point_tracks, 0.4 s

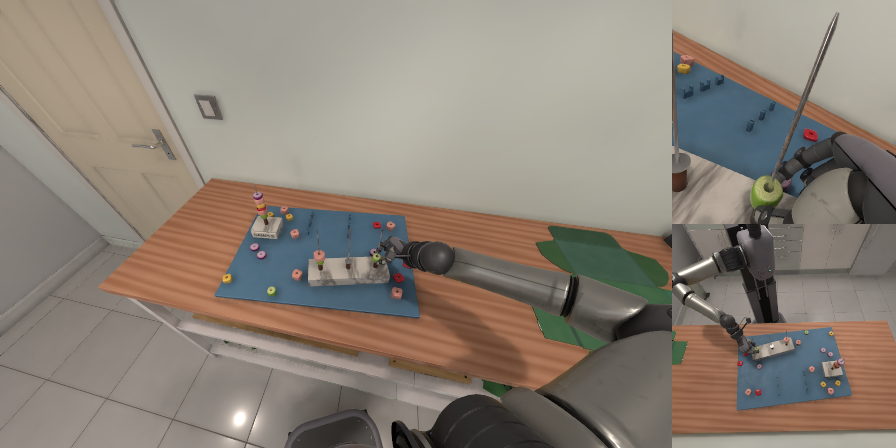R 127 99 657, -50 57 65, 10 -71 70, 9, tips 13 24 104, 17 55 106, 6 37 53, -8 37 47. Base. Camera 635, 0 -70 -71
0: (407.5, 234.8, 0.579)
1: (378.6, 260.9, 0.647)
2: (378.3, 252.6, 0.667)
3: (0.013, 0.024, 0.104)
4: (0.017, 0.055, 0.106)
5: (0.006, 0.037, 0.053)
6: (-0.008, 0.037, 0.047)
base: (0.000, 0.000, 0.000)

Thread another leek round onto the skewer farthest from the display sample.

0: (407.1, 235.1, 0.581)
1: (378.5, 262.4, 0.646)
2: (378.1, 251.7, 0.673)
3: (0.013, 0.017, 0.104)
4: (0.013, 0.062, 0.104)
5: (0.006, 0.036, 0.057)
6: (-0.008, 0.035, 0.051)
